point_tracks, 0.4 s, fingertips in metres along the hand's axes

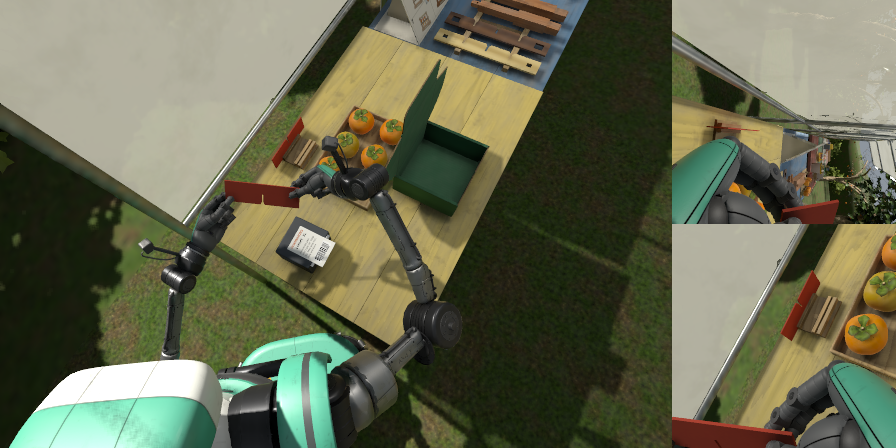R -98 -75 835, -83 41 38, 6 -60 79, 0, tips 15 39 124, 24 52 125, 6 52 125, -10 40 62, -21 40 57. L -256 -61 848, 74 -62 -27, 21 59 -78, 0, tips 15 -38 124, 23 -53 125, 7 -50 125, -10 -43 56, -22 -42 51. Base. Camera 1809, -10 -33 -94
0: (335.5, 167.5, 0.789)
1: (292.9, 193.7, 0.827)
2: (294.2, 189.2, 0.843)
3 thumb: (0.015, 0.039, 0.124)
4 index: (0.024, 0.052, 0.125)
5 middle: (0.006, 0.052, 0.125)
6 ring: (-0.010, 0.040, 0.062)
7 little: (-0.021, 0.040, 0.057)
10: (196.9, 228.4, 0.880)
11: (228.3, 199.8, 0.840)
12: (228.5, 195.4, 0.856)
13 thumb: (0.015, -0.038, 0.124)
14 index: (0.023, -0.053, 0.125)
15 middle: (0.007, -0.050, 0.125)
16 ring: (-0.010, -0.043, 0.056)
17 little: (-0.022, -0.042, 0.051)
base: (0.000, 0.000, 0.000)

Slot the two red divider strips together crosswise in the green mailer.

0: (335.6, 167.4, 0.789)
1: (293.0, 193.7, 0.827)
2: (294.3, 189.1, 0.843)
3 thumb: (0.017, 0.055, 0.118)
4 index: (0.022, 0.043, 0.122)
5 middle: (0.005, 0.044, 0.121)
6 ring: (-0.010, 0.041, 0.057)
7 little: (-0.021, 0.040, 0.053)
10: (196.8, 228.4, 0.880)
11: (228.1, 200.2, 0.839)
12: (228.4, 195.1, 0.857)
13 thumb: (0.015, -0.035, 0.124)
14 index: (0.024, -0.056, 0.125)
15 middle: (0.007, -0.053, 0.125)
16 ring: (-0.011, -0.043, 0.056)
17 little: (-0.021, -0.041, 0.051)
